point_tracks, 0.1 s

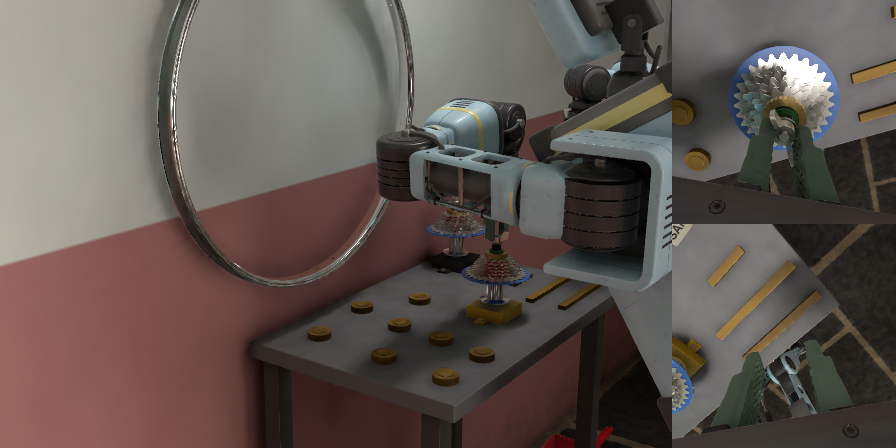R 492 -74 1804, 2 97 26, 93 -11 35, 36. L 298 16 1672, 2 96 26, 94 -11 33, 17. Base. Camera 620, -1 -97 -26
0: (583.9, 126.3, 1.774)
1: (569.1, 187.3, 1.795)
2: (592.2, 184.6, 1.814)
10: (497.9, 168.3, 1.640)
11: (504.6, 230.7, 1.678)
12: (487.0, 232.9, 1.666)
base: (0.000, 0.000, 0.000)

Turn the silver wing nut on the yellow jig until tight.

0: (583.7, 126.2, 1.774)
1: (568.9, 187.2, 1.794)
2: (592.1, 184.5, 1.814)
10: (497.5, 168.9, 1.640)
11: (502.1, 231.9, 1.674)
12: (488.5, 232.9, 1.669)
